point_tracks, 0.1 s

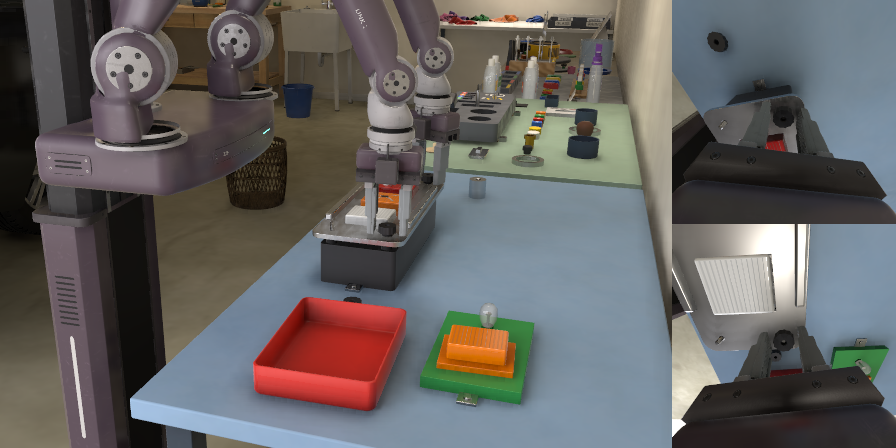R 79 2 1159, -1 94 34, 98 7 -17, 38. L 176 -93 1432, -1 94 33, 76 23 -61, 38. Base. Camera 491, 0 -94 -33
0: (389.4, 148.1, 1.119)
1: (367.9, 222.7, 1.164)
2: (405.5, 225.5, 1.155)
10: (431.2, 111.6, 1.392)
11: (440.4, 177.1, 1.414)
12: (415.1, 171.5, 1.449)
base: (0.000, 0.000, 0.000)

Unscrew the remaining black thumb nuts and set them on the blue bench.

0: (389.0, 148.5, 1.118)
1: (369.8, 220.9, 1.174)
2: (403.2, 228.1, 1.145)
10: (431.1, 111.4, 1.392)
11: (436.5, 177.8, 1.408)
12: (419.1, 170.4, 1.456)
